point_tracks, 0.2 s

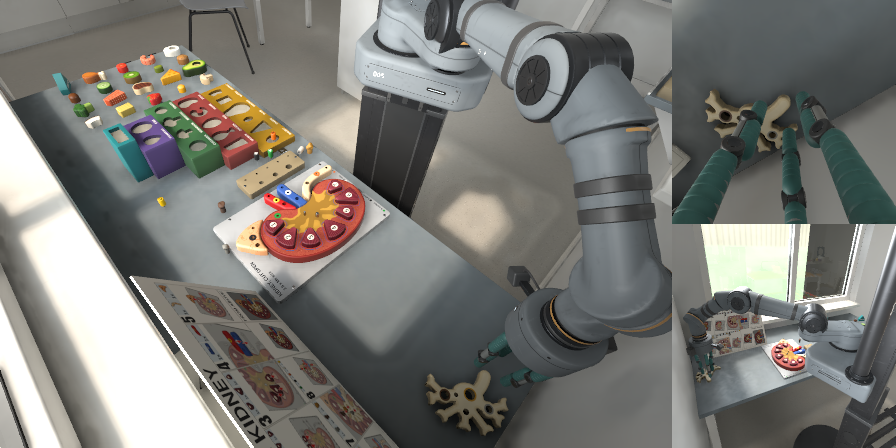R 276 239 581, -5 58 81, 62 -62 48, 40. Base. Camera 653, 4 -60 -80
0: (532.9, 341.9, 0.484)
1: (489.5, 377.6, 0.567)
2: (503.3, 348.9, 0.596)
base: (0.000, 0.000, 0.000)

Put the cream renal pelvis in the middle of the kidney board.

0: (529.4, 346.7, 0.494)
1: (487.9, 381.9, 0.576)
2: (501.5, 353.4, 0.605)
